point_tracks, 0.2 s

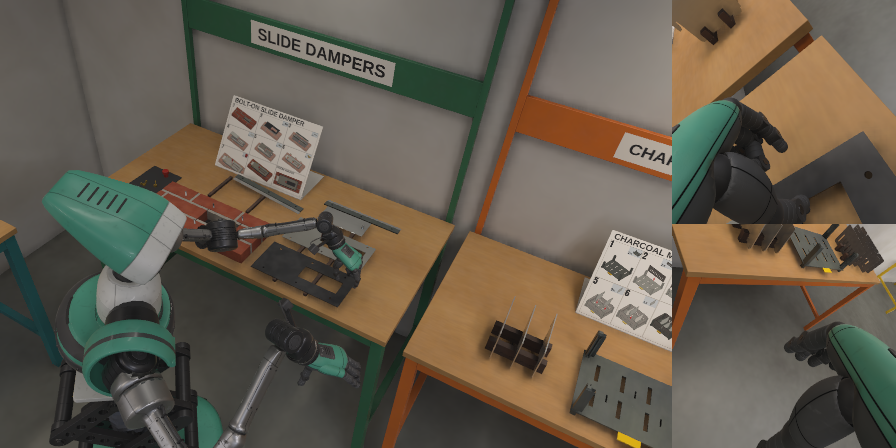R -20 348 1267, -8 75 66, 97 -9 22, 96, tips 15 -12 123, 21 106 124, 4 106 125, -13 107 122, -28 104 102. L 33 188 1830, -8 75 65, -88 -37 31, 29, tips 15 -16 124, 15 -78 125, 6 -44 74, -10 -40 66, -21 -39 60. Base. Camera 1397, 8 -75 -66
0: (330.2, 344.1, 1.189)
1: (301.2, 380.1, 1.254)
2: (351.0, 372.4, 1.280)
3: (0.015, -0.012, 0.123)
4: (0.021, 0.106, 0.124)
5: (0.004, 0.106, 0.125)
6: (-0.013, 0.107, 0.122)
7: (-0.028, 0.104, 0.102)
10: (348.9, 254.1, 1.751)
11: (338.6, 277.3, 1.837)
12: (351.9, 283.3, 1.822)
13: (0.015, -0.016, 0.124)
14: (0.015, -0.078, 0.125)
15: (0.006, -0.044, 0.074)
16: (-0.010, -0.040, 0.066)
17: (-0.021, -0.039, 0.060)
base: (0.000, 0.000, 0.000)

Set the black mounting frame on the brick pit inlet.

0: (330.1, 344.1, 1.189)
1: (301.2, 380.1, 1.254)
2: (350.9, 372.4, 1.280)
10: (348.5, 257.1, 1.760)
11: (338.3, 280.0, 1.846)
12: (351.5, 286.0, 1.831)
13: (0.015, -0.017, 0.124)
14: (0.015, -0.077, 0.125)
15: (0.007, -0.044, 0.073)
17: (-0.021, -0.039, 0.059)
